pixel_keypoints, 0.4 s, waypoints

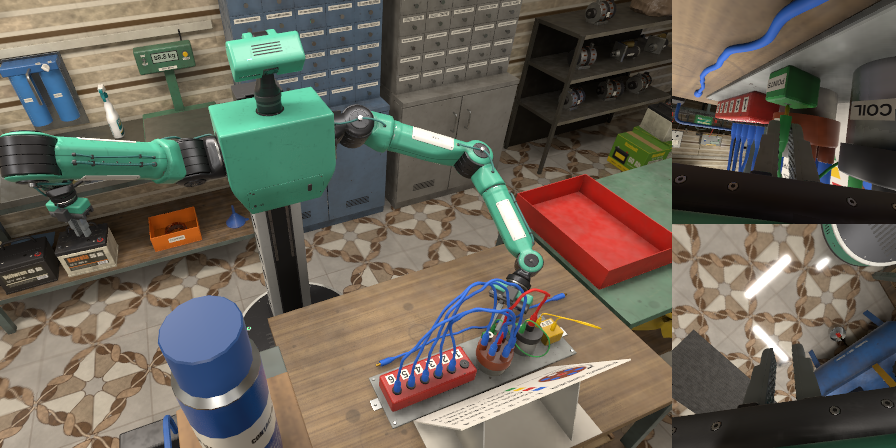R -785 24 1377, 4 76 65, 99 8 -15, 17. L 452 289 1261, -53 83 -17, 77 40 -50, 10. Base. Camera 1128, -3 -76 -65

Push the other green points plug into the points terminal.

R232465500 L675600505659656507653651503 B500500500
